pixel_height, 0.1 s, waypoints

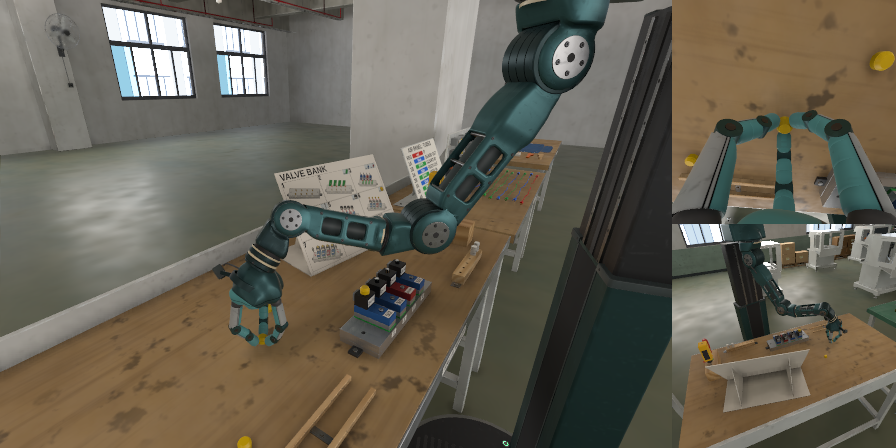R -141 453 528, 0 100 0, 83 0 56, 15, tips 0 -15 152, 14 8 152, -14 8 152. Base. Camera 493, 0 38 93, 100 -1 0

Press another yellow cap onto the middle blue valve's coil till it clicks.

R266319072500500500485t500508496i490494494m510494494 B500500500
